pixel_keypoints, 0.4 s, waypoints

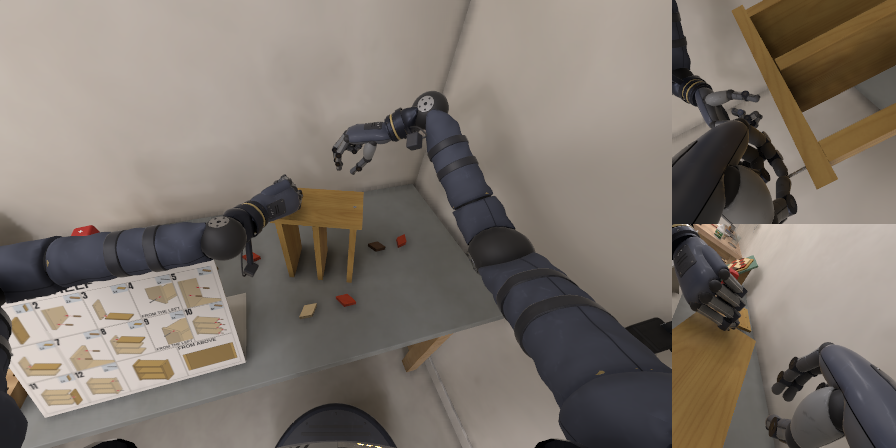R 29 -147 617, -33 59 73, -92 -37 -12, 21, tips 15 29 124, 23 64 126, 6 65 125, -10 40 66, -22 39 60. L -134 -82 588, -24 -52 82, -97 18 -17, 0, tips 17 -39 106, 19 -54 107, 7 -44 68, -10 -42 61, -22 -40 55. Base. Head 0 47. Camera 670, 0 -68 -73

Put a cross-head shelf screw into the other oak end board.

R530351500t500500500i500500500m500500500r500500500l500500499 L449488516440454513451451515t500499499i500501499m500500500r500500500l500500500 B500500500
